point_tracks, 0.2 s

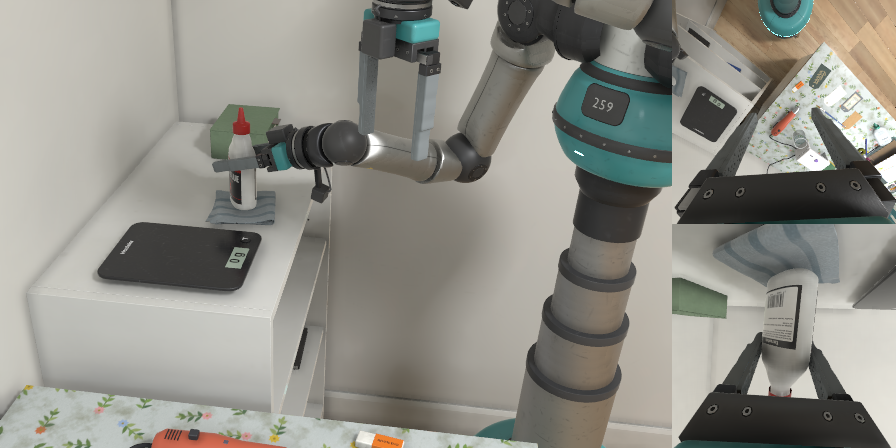R -179 -110 1285, -84 7 54, -47 42 -78, 56. L 64 -101 859, -3 88 48, 62 40 -68, 80. Camera 881, 4 -88 -48
0: (287.2, 150.3, 1.220)
1: (243.2, 151.0, 1.314)
2: (217.7, 166.4, 1.255)
10: (399.2, 30.0, 0.801)
11: (421.5, 149.2, 0.825)
12: (363.2, 121.4, 0.893)

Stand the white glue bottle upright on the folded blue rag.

0: (287.0, 153.3, 1.222)
1: (242.5, 154.1, 1.315)
2: (218.3, 168.9, 1.259)
10: (399.5, 29.8, 0.801)
11: (421.8, 149.0, 0.825)
12: (363.5, 121.2, 0.893)
